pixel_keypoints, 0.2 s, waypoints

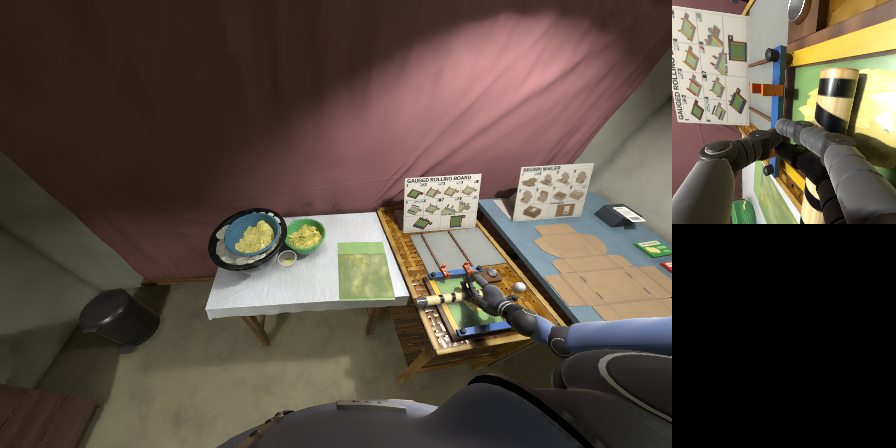R 552 252 941, -11 -19 98, 8 98 20, 0, tips 0 -14 175, 15 -1 174, -15 -2 174. Base. Camera 936, 0 -70 -71

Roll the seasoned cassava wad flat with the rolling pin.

R650610513628584511628590511t500501499i500509504m500510504 B500500500
